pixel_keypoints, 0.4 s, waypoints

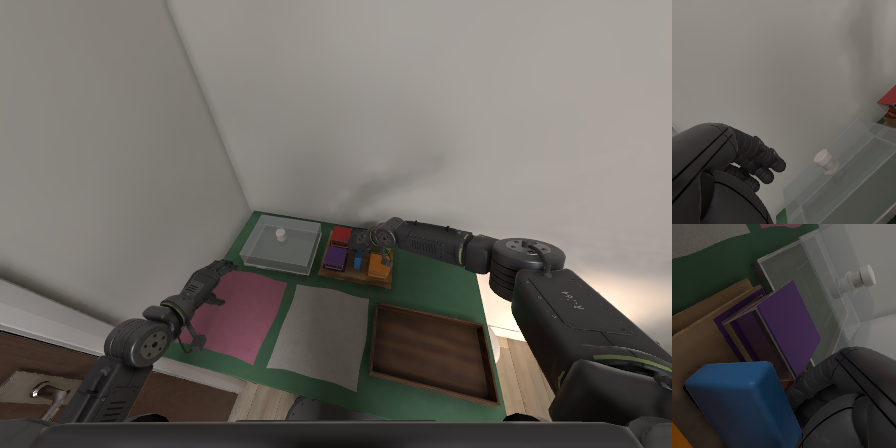R 82 90 794, 14 36 92, -98 -9 18, 17, tips 12 23 104, 18 53 105, 4 53 106, -11 52 103, -23 50 91. L -275 153 570, 14 23 96, -26 95 -19, 77, tips 12 6 104, 17 -84 105, 3 -84 105, -11 -84 102, -23 -83 88. Base. Head 0 49. Camera 720, 0 -66 -75

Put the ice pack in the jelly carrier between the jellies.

R520522501525537503519536499t505519494i500490497m500495498r501496499l500500500 L356590500384619498399558501t500500500i500499500m500500500r500500500l500499500 B500500500
